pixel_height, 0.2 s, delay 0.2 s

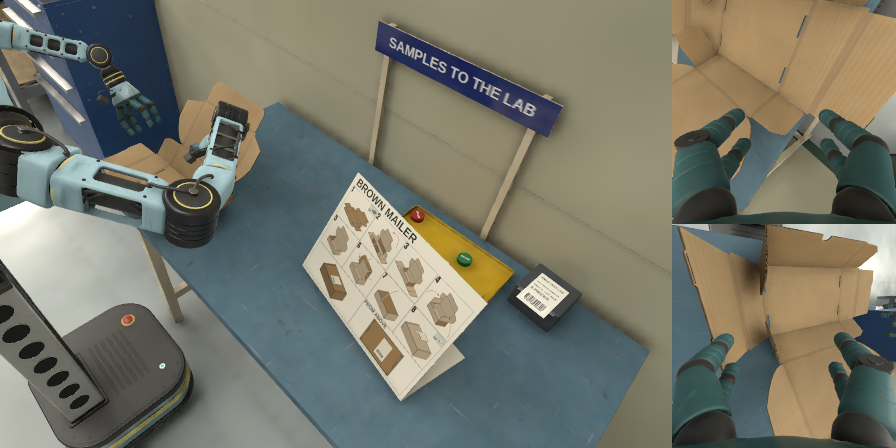R -280 779 885, -37 90 24, -61 -43 67, 104, tips 18 -60 131, 19 60 131, -19 60 131, -19 -60 131. L -544 849 1164, 47 81 -35, -80 56 23, 77, tips 19 44 131, 19 -49 131, -19 -46 131, -19 51 131. Base. Camera 956, 4 73 68, 100 -6 0

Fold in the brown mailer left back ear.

R184178113483497477499t500500500i500499500m500500500r500501500 L167134041477479479485t500491500i500508500m500509500r500492500 B500500500
